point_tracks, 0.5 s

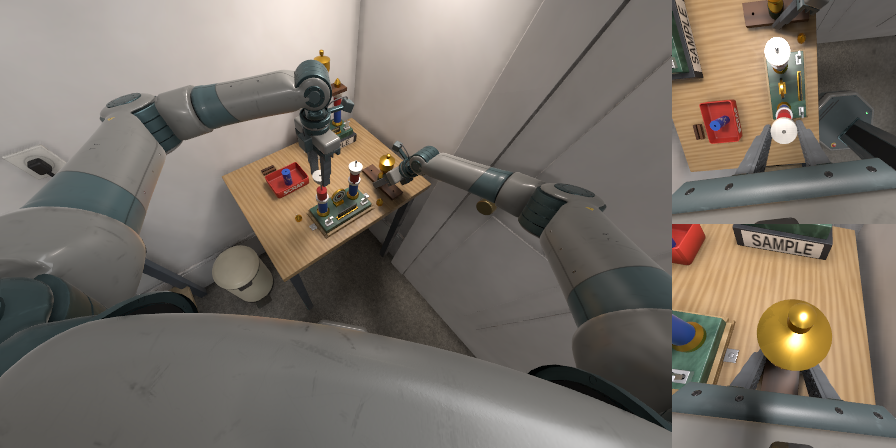R 191 -178 928, -31 6 95, 81 -50 30, 57. L -47 -142 668, 0 51 86, 62 68 -40, 45. Base. Camera 729, 0 -51 -86
0: (397.7, 172.2, 0.814)
1: (373.9, 184.3, 0.916)
2: (387.9, 176.0, 0.939)
10: (316.5, 142.3, 0.565)
11: (325.8, 181.8, 0.655)
12: (313.0, 168.9, 0.681)
base: (0.000, 0.000, 0.000)

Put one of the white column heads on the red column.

0: (397.8, 172.1, 0.814)
1: (374.9, 183.6, 0.918)
2: (387.1, 176.4, 0.938)
10: (316.7, 143.3, 0.567)
11: (325.8, 181.0, 0.661)
12: (313.2, 171.2, 0.680)
